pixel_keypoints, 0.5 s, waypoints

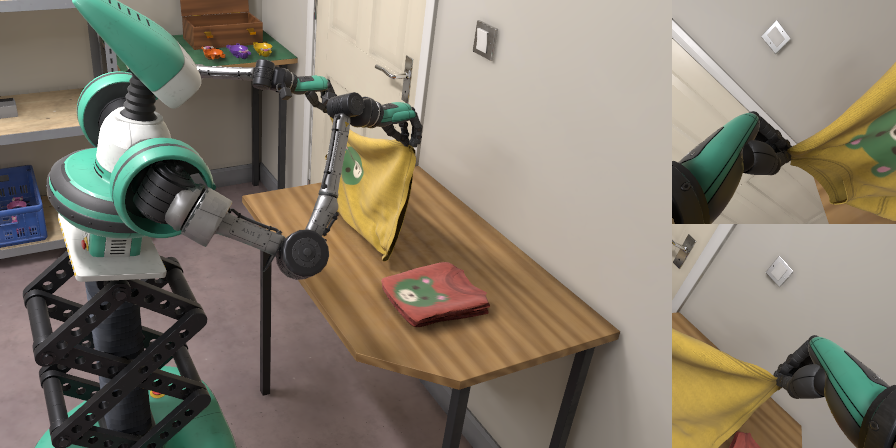R 162 -194 1707, 40 66 64, 71 -66 24, 0, tips 13 44 124, 22 51 126, 2 52 126, -12 47 122, -28 49 109. L -16 -313 2040, 41 65 64, -84 54 -1, 0, tips 13 -45 123, 22 -52 126, 3 -45 123, -13 -47 122, -28 -49 110. Base. Camera 1799, 5 -86 -51

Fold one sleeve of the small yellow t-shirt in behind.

R574274492588339493594331493t508541474i496474487m503487492r500500500l500501500 L494249501509303501515298501t508461474i496528486m502509495r500500500l500500500 B500500500
